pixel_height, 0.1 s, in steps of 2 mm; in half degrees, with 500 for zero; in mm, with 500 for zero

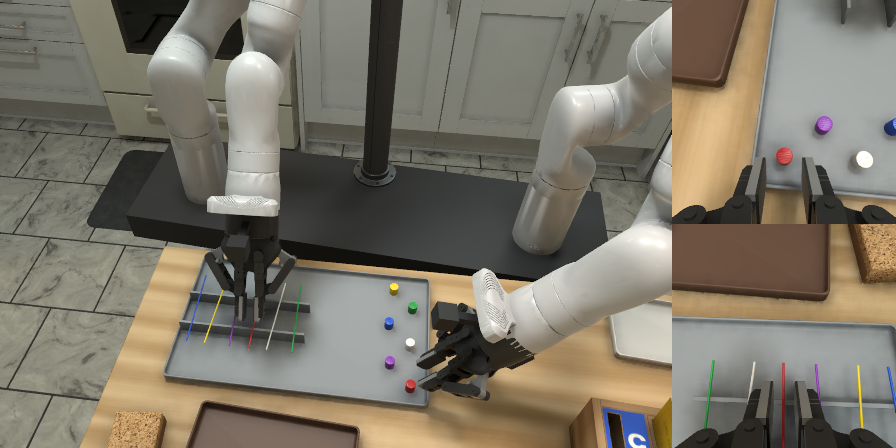R -121 673 456, -5 79 -61, -100 0 8, 14. L 134 690 362, -60 80 1, 3 1 100, 24. Camera 1554, 0 74 67, 100 0 0

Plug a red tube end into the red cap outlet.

R249305438500500500500 L430370430
